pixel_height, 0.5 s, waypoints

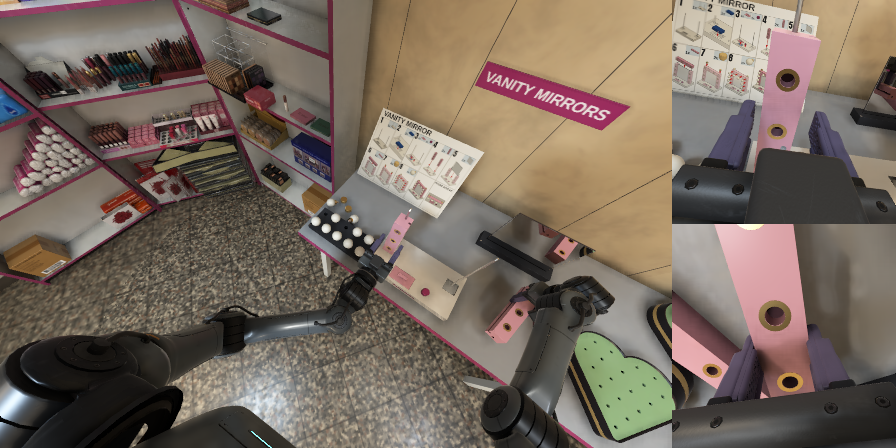R 599 753 123, 3 100 4, -63 -1 77, 43. L 179 671 301, 61 0 79, 79 0 -61, 56. Base. Head 29 61. Camera 835, 0 87 49, 100 0 0

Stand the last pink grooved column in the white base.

R499296153527495478490 L389243164 B500500500
